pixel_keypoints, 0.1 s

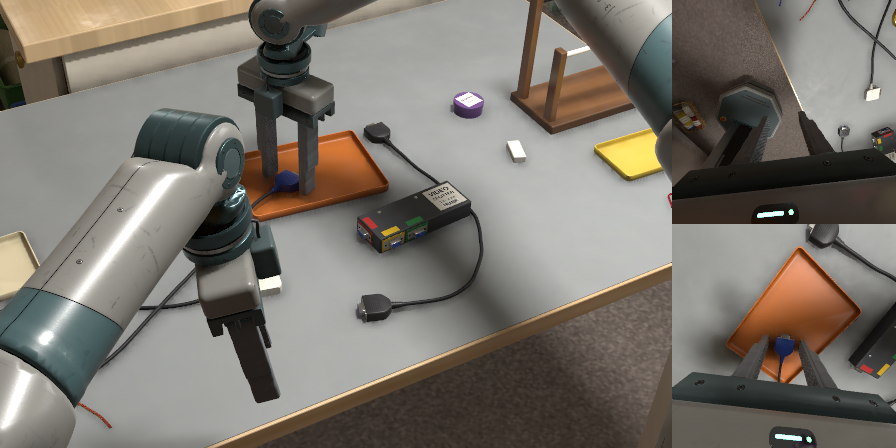R -67 -68 1374, 0 76 65, 80 39 -46, 56. L -73 135 947, 17 73 66, -18 -64 75, 54. Camera 860, 0 -76 -65

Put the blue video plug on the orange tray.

R446290481 L395578500
